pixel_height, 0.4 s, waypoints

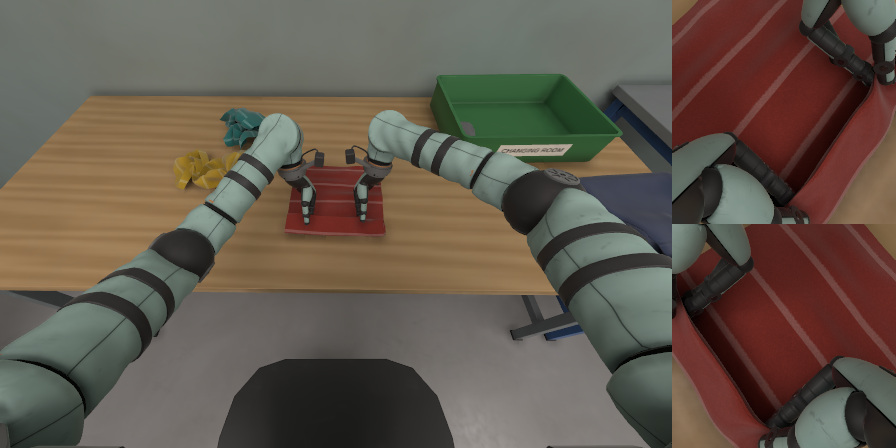R 61 508 353, -5 62 -79, -23 76 61, 0, tips 12 30 106, 15 41 105, 6 40 107. L -66 509 346, 5 62 -78, -22 -76 -61, 0, tips 12 -30 105, 14 -42 105, 2 -40 106. Base. Head 0 48. Camera 534, 0 84 55, 100 0 0

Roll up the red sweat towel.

R361216033501500500528t500488498i503521500m499521498 L307219031500500500528t501511499i504479501m502480499 B500500500 E500500
